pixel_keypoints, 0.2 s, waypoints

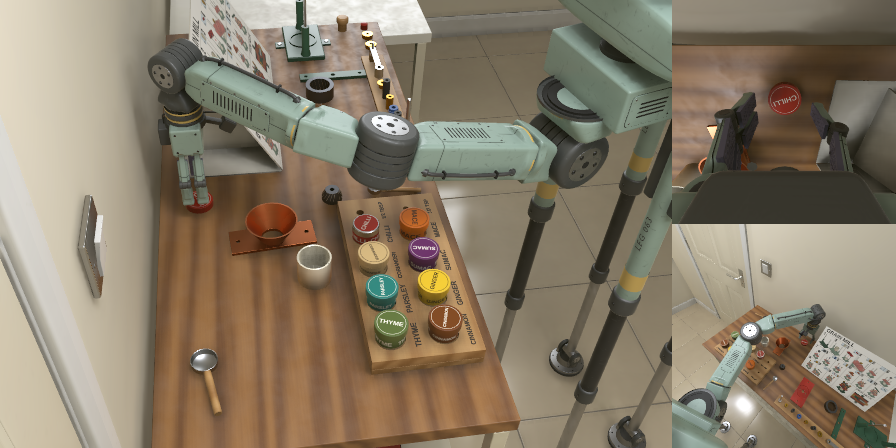R -257 -77 1385, -1 72 70, -14 -69 71, 70. Base. Camera 1817, 1 -72 -70

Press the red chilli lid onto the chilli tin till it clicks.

R352364506360466505360418505
